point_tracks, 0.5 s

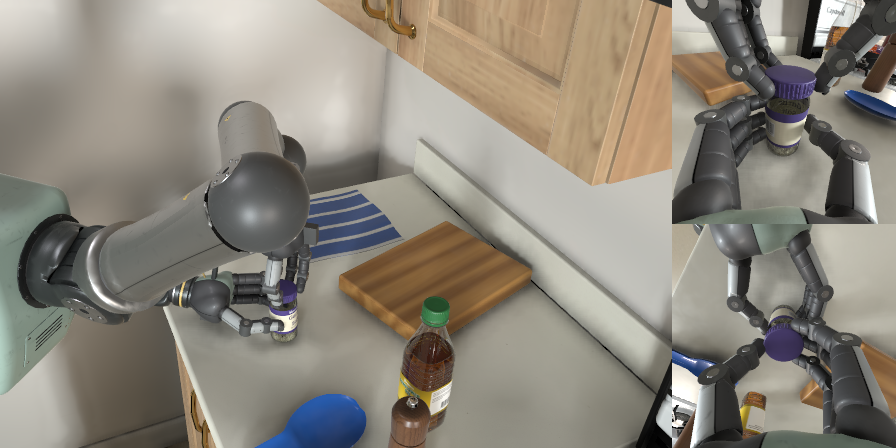R -86 104 1115, -2 83 56, 27 -53 80, 40, tips 0 -29 144, 23 17 147, 0 28 147, -23 15 146. L -96 148 1149, 97 23 -3, -16 54 -83, 39, tips 0 30 145, 23 -26 146, 0 -27 146, -23 -27 146. Camera 810, 3 -83 -55
0: (280.7, 225.5, 1.049)
1: (276.2, 297.9, 1.091)
2: (288.3, 275.8, 1.139)
3: (0.000, -0.029, 0.144)
4: (0.023, 0.017, 0.147)
5: (0.000, 0.028, 0.147)
6: (-0.023, 0.015, 0.146)
10: (208.4, 294.4, 1.152)
11: (273.5, 323.0, 1.124)
12: (281.4, 300.2, 1.173)
13: (0.000, 0.030, 0.145)
14: (0.023, -0.026, 0.146)
15: (0.000, -0.027, 0.146)
16: (-0.023, -0.027, 0.146)

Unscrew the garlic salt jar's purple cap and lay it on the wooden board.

0: (280.3, 225.0, 1.050)
1: (280.7, 295.2, 1.097)
2: (283.5, 278.0, 1.134)
3: (0.000, -0.006, 0.137)
4: (0.023, 0.004, 0.142)
5: (0.000, 0.014, 0.143)
6: (-0.023, 0.004, 0.142)
10: (208.8, 294.0, 1.153)
11: (274.6, 320.0, 1.131)
12: (280.8, 302.9, 1.167)
13: (0.000, 0.005, 0.136)
14: (0.023, -0.014, 0.143)
15: (0.000, -0.015, 0.143)
16: (-0.023, -0.015, 0.143)
